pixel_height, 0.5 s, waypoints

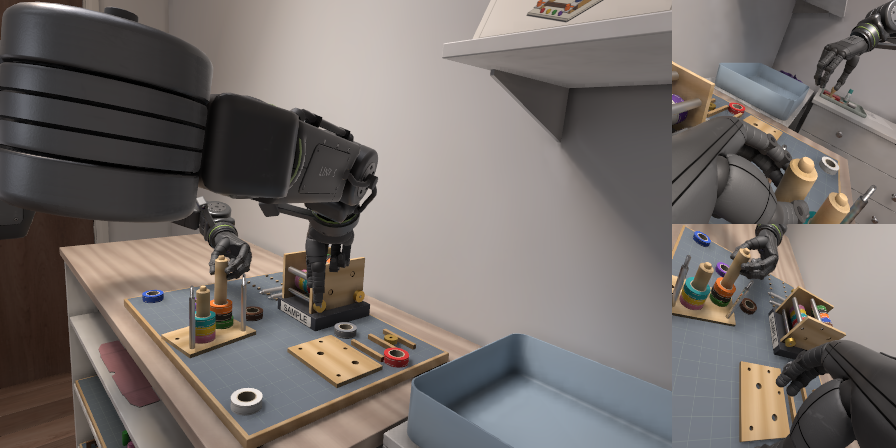R -14 211 592, 0 100 0, -8 0 100, 53, tips 12 6 105, 20 72 105, 6 72 105, -8 34 55, -18 33 50. L -203 267 817, -18 43 -89, -98 2 21, 19, tips 13 -23 104, 20 -55 105, 5 -54 106, -8 -36 47, -19 -35 43. Base. Camera 401, 1 20 98, 100 -6 0

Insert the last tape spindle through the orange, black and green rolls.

R316287190500500500501t500499500i500500500m500500500r500500500l500500500 L222279116500500500485t501492498i499503499m500505498r500500500l501501500
